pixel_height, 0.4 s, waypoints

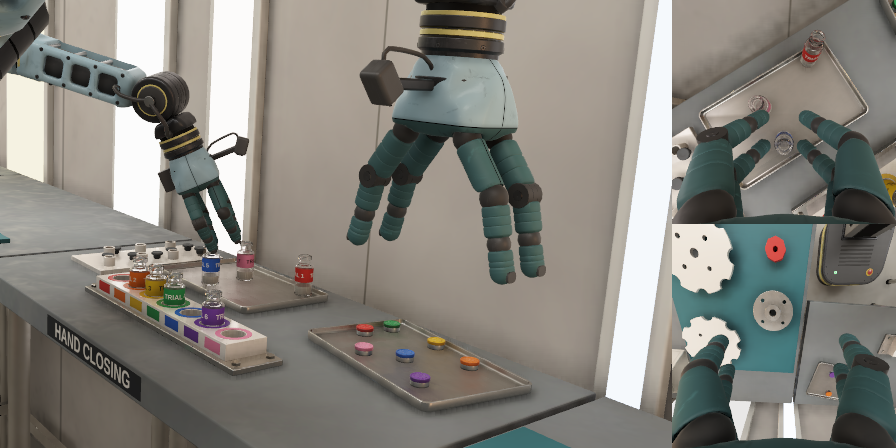R 85 119 597, 0 100 0, -70 0 71, 112, tips 19 -66 131, 19 66 131, -19 66 131, -19 -66 131. L -151 254 1215, 43 90 5, 12 0 -99, 30, tips 19 23 131, 19 -23 131, -19 -23 131, -19 23 131. Base. Camera 332, 1 18 98, 100 -7 0

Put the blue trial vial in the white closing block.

R440241214500500500500 L221241069500500500484t500492500i500509500m500508500r500493500 B500500500
